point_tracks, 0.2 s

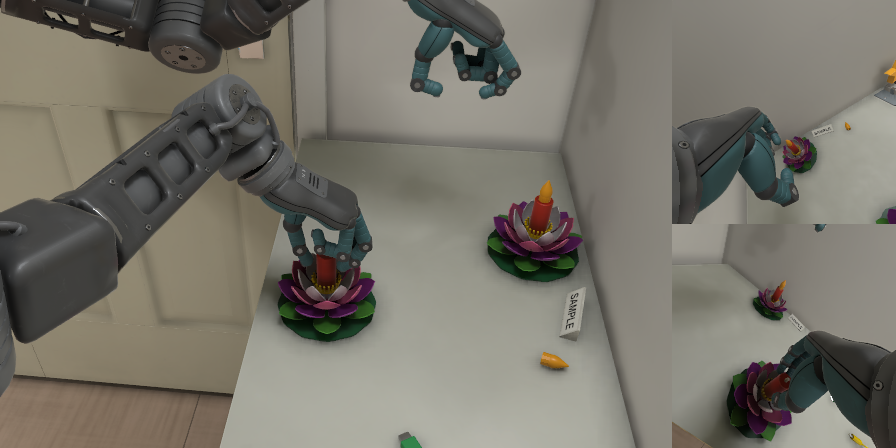R -13 39 830, 0 78 63, 100 2 -3, 28, tips 14 25 124, 24 69 126, 6 68 125, -10 41 64. L 143 -144 800, 0 80 60, -99 -7 8, 25, tips 16 -19 107, 16 -75 107, 6 -43 74, -10 -40 66. Base. Camera 647, 0 -77 -64
0: (323.2, 173.2, 0.755)
1: (304.2, 254.8, 0.831)
2: (344.4, 255.8, 0.830)
3: (0.014, 0.025, 0.124)
4: (0.024, 0.069, 0.126)
5: (0.006, 0.068, 0.125)
6: (-0.010, 0.041, 0.064)
10: (471.2, -5.2, 0.729)
11: (439.0, 97.5, 0.802)
12: (478.1, 99.4, 0.799)
13: (0.016, -0.019, 0.107)
14: (0.016, -0.075, 0.107)
15: (0.006, -0.043, 0.074)
16: (-0.010, -0.040, 0.066)
base: (0.000, 0.000, 0.000)

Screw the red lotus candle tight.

0: (323.6, 173.4, 0.753)
1: (305.7, 261.2, 0.821)
2: (342.3, 249.4, 0.837)
3: (0.015, 0.025, 0.124)
5: (0.006, 0.069, 0.126)
6: (-0.010, 0.041, 0.065)
10: (471.5, -5.3, 0.729)
11: (439.2, 97.4, 0.802)
12: (478.4, 99.3, 0.799)
13: (0.016, -0.020, 0.107)
15: (0.006, -0.044, 0.074)
16: (-0.010, -0.040, 0.065)
